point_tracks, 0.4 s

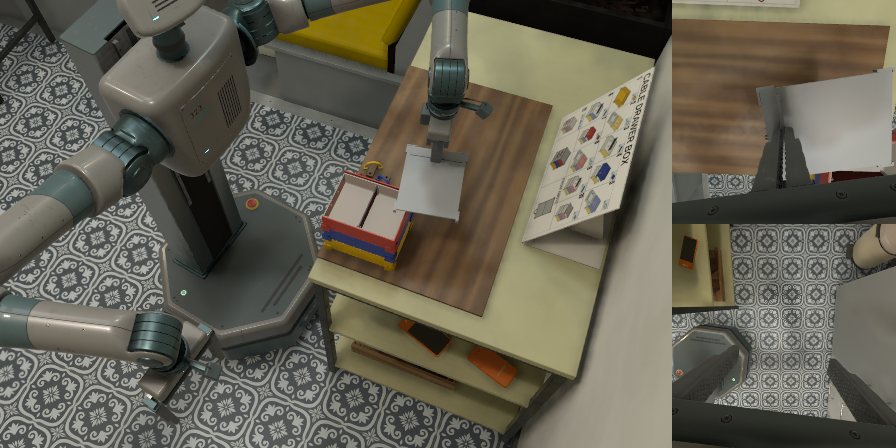R -262 300 1198, 4 49 87, -52 75 -40, 128. L 233 -160 1489, 5 49 87, -22 85 -47, 5. Base. Camera 1439, -4 -49 -87
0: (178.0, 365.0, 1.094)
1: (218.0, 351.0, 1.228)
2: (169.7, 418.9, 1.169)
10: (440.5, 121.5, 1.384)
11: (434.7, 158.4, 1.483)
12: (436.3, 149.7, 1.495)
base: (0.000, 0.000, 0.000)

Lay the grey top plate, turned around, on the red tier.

0: (178.1, 365.2, 1.094)
1: (218.1, 351.1, 1.228)
2: (169.8, 419.0, 1.169)
10: (437.0, 127.0, 1.374)
11: (430.1, 162.3, 1.475)
12: (434.4, 156.2, 1.482)
